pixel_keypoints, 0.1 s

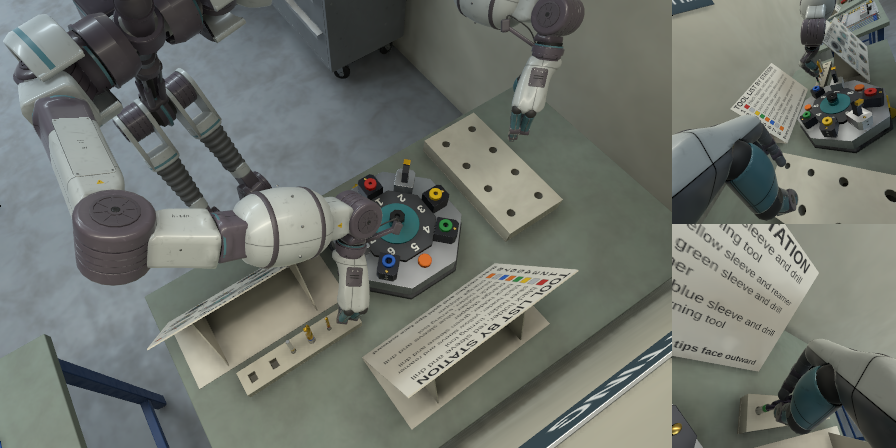R 23 194 1090, -19 50 84, 3 86 -51, 0, tips 21 42 153, 24 69 155, 9 54 90. L 430 -238 1142, 7 47 88, 25 -86 44, 24, tips 22 -27 153, 22 -89 155, 8 -54 92. Base. Camera 1164, -7 -46 -89

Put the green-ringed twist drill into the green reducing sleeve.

R520590488t501508498i501492497m500500496 L690298500t500500500i500500500m500500500 B500500500
